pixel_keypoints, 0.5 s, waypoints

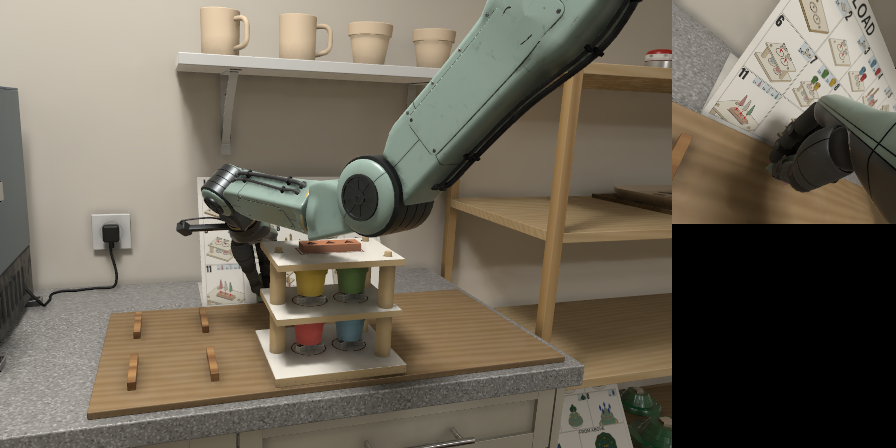R -156 125 1119, 18 94 28, 4 -29 95, 0, tips 19 49 148, 31 63 150, 8 65 150, -14 50 69. Base. Camera 426, 4 -98 -20

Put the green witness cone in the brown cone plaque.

R418436451429527452431522453t501509497i499495498m500496498r500501498 B500500500
